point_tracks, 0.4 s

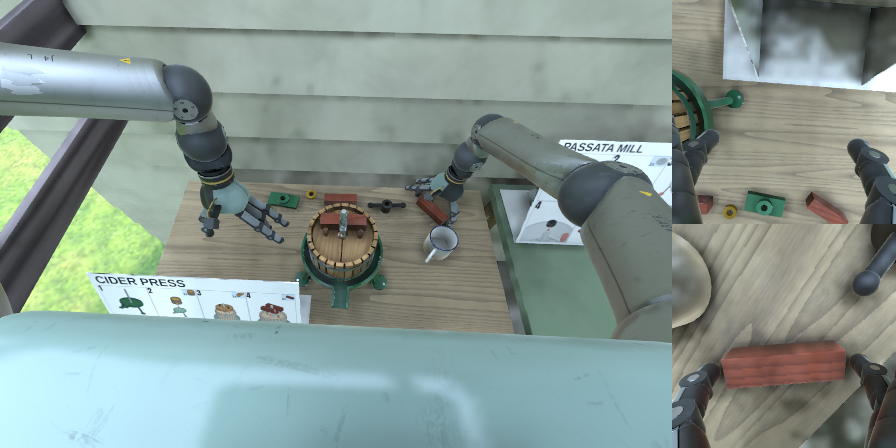R 314 -53 893, -8 49 86, -62 -71 35, 119, tips 0 -69 145, 23 102 130, 0 68 147, -23 102 129. L -219 19 627, 0 69 72, -100 -3 4, 118, tips 0 69 145, 23 -98 133, 0 -67 147, -23 -102 129. Base. Camera 792, 0 -48 -88
0: (449.1, 183.4, 0.789)
1: (449.2, 221.7, 0.869)
2: (417.2, 192.0, 0.917)
3: (0.000, -0.069, 0.145)
4: (0.023, 0.102, 0.130)
5: (0.000, 0.068, 0.147)
6: (-0.023, 0.102, 0.129)
10: (222.0, 190.1, 0.540)
11: (207.9, 230.3, 0.630)
12: (268.2, 232.4, 0.624)
13: (0.000, 0.069, 0.145)
14: (0.023, -0.098, 0.133)
15: (0.000, -0.067, 0.147)
16: (-0.023, -0.102, 0.129)
base: (0.000, 0.000, 0.000)

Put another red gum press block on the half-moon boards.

0: (449.2, 183.3, 0.789)
1: (445.7, 218.4, 0.873)
2: (420.5, 194.9, 0.911)
3: (0.000, -0.055, 0.147)
4: (0.023, 0.099, 0.133)
5: (0.000, 0.046, 0.149)
6: (-0.023, 0.098, 0.133)
10: (222.1, 190.1, 0.540)
11: (207.9, 230.2, 0.630)
12: (268.4, 232.4, 0.625)
14: (0.023, -0.101, 0.130)
